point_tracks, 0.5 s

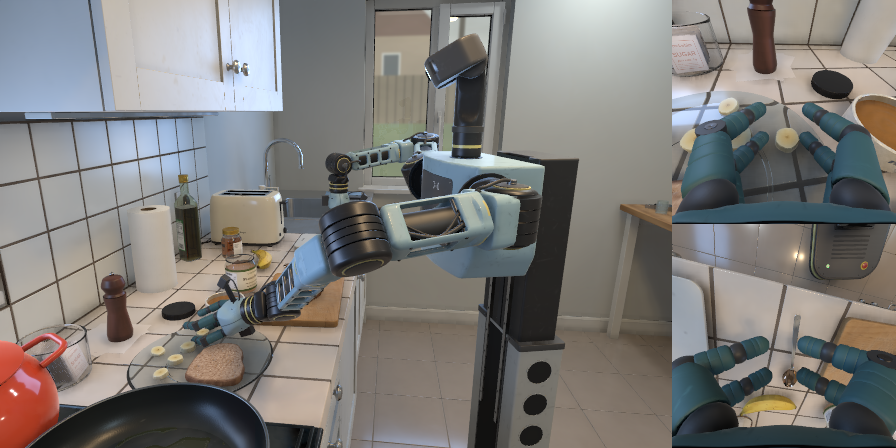R 9 29 1371, 0 97 25, 10 25 -96, 24, tips 19 -20 109, 19 20 109, -19 20 109, -19 -20 109. L -300 224 942, -88 31 37, 28 -30 91, 37, tips 19 27 131, 19 -26 132, -19 -25 131, -19 26 131. Base. Camera 489, 0 -97 -25
0: (337.8, 195.1, 1.341)
1: (337.0, 230.1, 1.392)
2: (338.4, 233.8, 1.350)
3: (0.019, -0.020, 0.109)
4: (0.019, 0.020, 0.109)
5: (-0.019, 0.020, 0.109)
6: (-0.019, -0.020, 0.109)
10: (242.4, 312.1, 0.898)
11: (206.2, 318.3, 0.968)
12: (191.6, 331.6, 0.917)
13: (0.019, 0.027, 0.131)
14: (0.019, -0.026, 0.132)
15: (-0.019, -0.025, 0.131)
16: (-0.019, 0.026, 0.131)
base: (0.000, 0.000, 0.000)

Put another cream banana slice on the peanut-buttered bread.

0: (337.6, 195.2, 1.341)
1: (336.8, 230.2, 1.392)
2: (338.3, 233.9, 1.350)
5: (-0.019, 0.021, 0.109)
10: (240.6, 313.6, 0.894)
11: (204.2, 321.3, 0.963)
12: (189.4, 333.9, 0.911)
15: (-0.019, -0.028, 0.132)
